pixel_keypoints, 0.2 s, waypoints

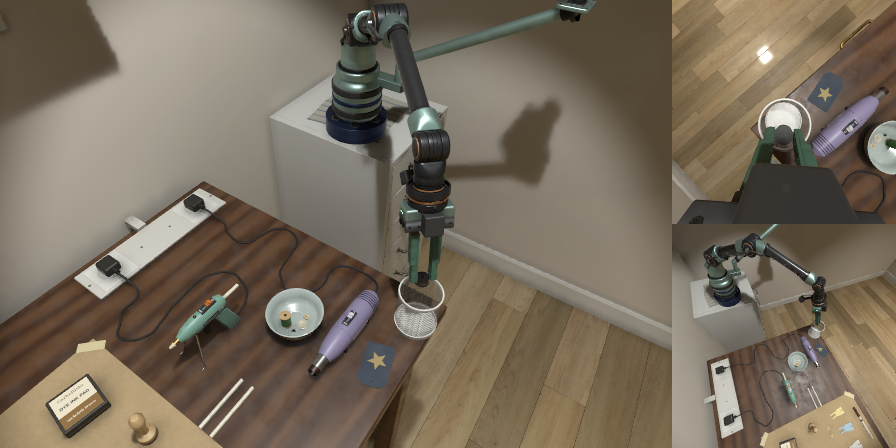R 153 87 782, 5 87 49, -99 11 -11, 23. Camera 1498, 0 -71 -71

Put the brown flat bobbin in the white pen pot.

R589491508591578506579580509
